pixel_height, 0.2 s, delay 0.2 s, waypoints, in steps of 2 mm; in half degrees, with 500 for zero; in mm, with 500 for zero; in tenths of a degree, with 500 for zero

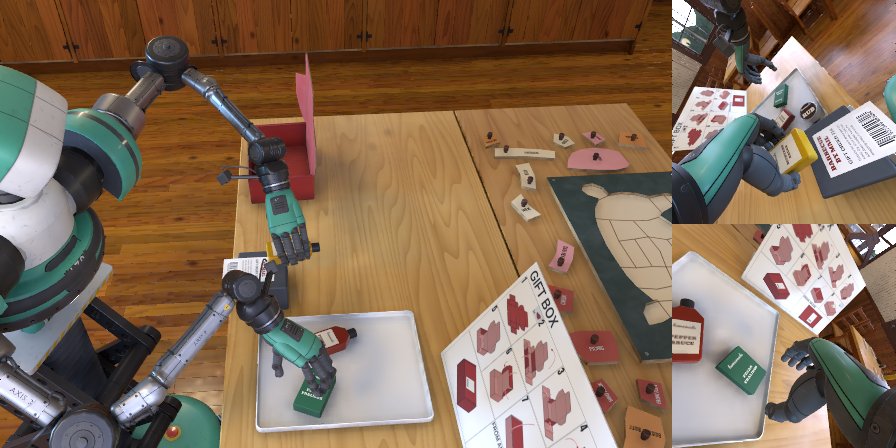R -69 980 682, -5 98 -17, 97 0 -25, 68, tips 15 5 124, 21 88 125, 4 89 125, -13 89 122, -27 90 109. L -112 958 990, 17 99 3, -18 0 98, 48, tips 15 -14 124, 21 -77 125, 4 -77 125, -12 -77 121, -27 -90 109. Base. Camera 1892, 0 66 75, 100 1 0

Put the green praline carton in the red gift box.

R314368446500511499499t500500500i500500500m500500500r500500500l500501500 L286249467500500501485t501489498i500507499m500504499r500501500l500500500 B500500500
